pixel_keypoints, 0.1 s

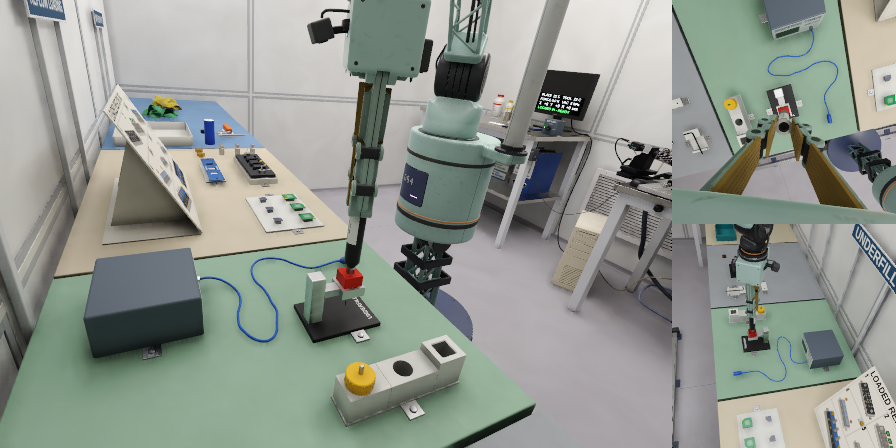R 35 -41 513, -9 90 42, -3 -43 90, 28. Camera 394, 10 -90 -42

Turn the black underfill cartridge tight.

R534327501519463506527450495
